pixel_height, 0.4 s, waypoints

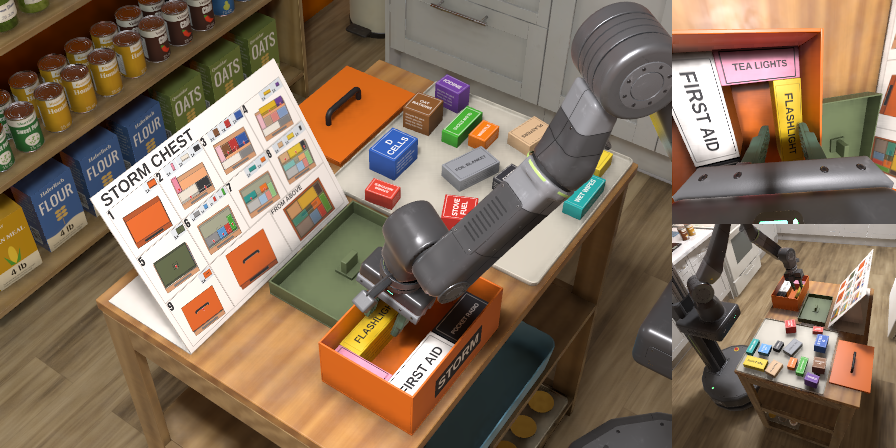R 27 1142 919, -20 97 15, -77 -25 59, 41. Camera 1215, -3 71 70, 100 4 0

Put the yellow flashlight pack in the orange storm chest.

R380318066500500500483
